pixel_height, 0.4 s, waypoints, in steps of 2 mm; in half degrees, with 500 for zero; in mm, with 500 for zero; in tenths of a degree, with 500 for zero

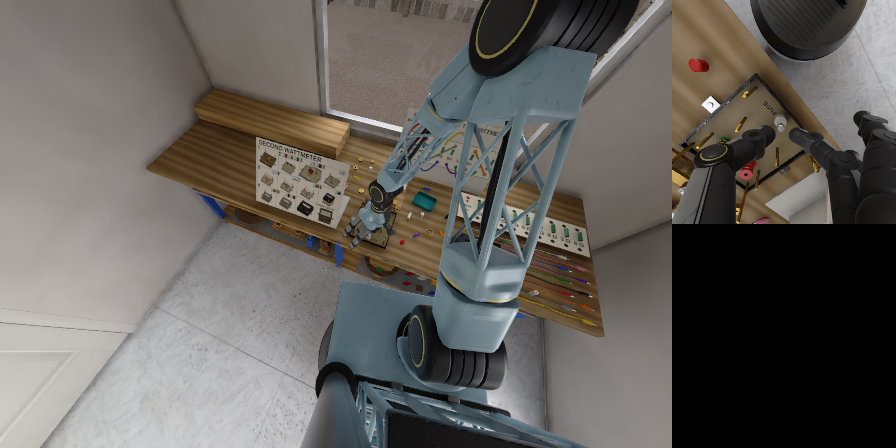R 142 833 436, -5 100 -3, -90 -6 -43, 17, tips 0 -24 175, 30 98 174, 0 17 178, -30 98 175. Base. Camera 1664, 0 87 49, 100 0 0

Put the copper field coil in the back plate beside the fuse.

R369230419500500500502t500501500i500525483m500504501r500525483 B500500500
